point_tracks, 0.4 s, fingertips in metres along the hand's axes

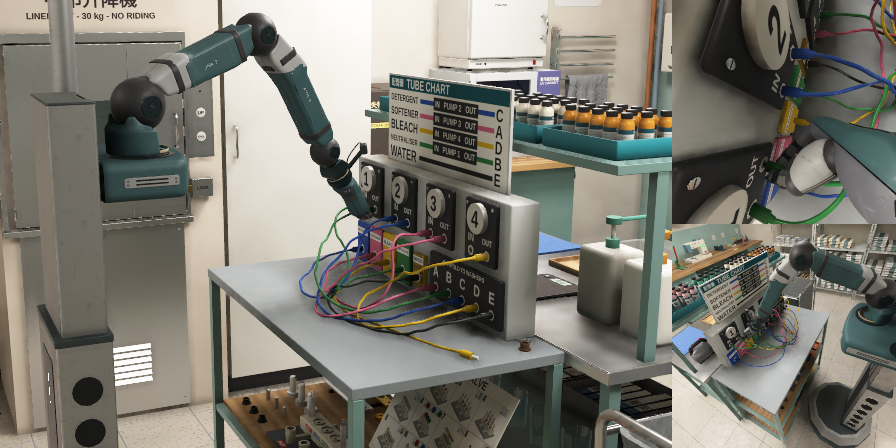R 82 -38 2554, 30 22 93, 29 90 -31, 2, tips 16 35 124, 16 59 126, 7 46 62. Camera 707, 0 -98 -22
0: (353.2, 197.4, 2.442)
1: (364.9, 204.9, 2.557)
2: (367.4, 212.3, 2.550)
3 thumb: (0.016, 0.035, 0.124)
4 index: (0.016, 0.059, 0.126)
5 middle: (0.007, 0.046, 0.062)

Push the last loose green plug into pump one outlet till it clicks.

0: (354.0, 197.1, 2.443)
1: (365.8, 204.7, 2.558)
2: (368.1, 211.5, 2.551)
3 thumb: (0.019, 0.051, 0.119)
4 index: (0.019, 0.043, 0.120)
